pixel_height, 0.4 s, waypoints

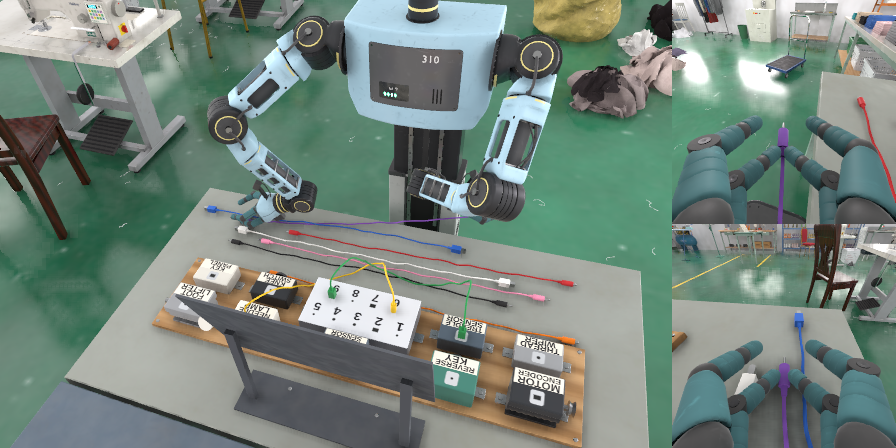R -352 1052 1127, -89 42 20, 22 -1 98, 43, tips 18 -29 130, 19 30 131, -19 12 132, -19 -12 132. L 358 1007 1041, 91 41 -7, -7 -1 -100, 44, tips 19 30 131, 19 -30 131, -19 -10 130, -19 8 130. Base. Camera 1085, -5 70 71, 100 7 0

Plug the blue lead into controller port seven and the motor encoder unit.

R241213032500500500501t500499500i500500500m500490496r500509497 L493236034500520501499i500500500m499511495r500490495 B500500500
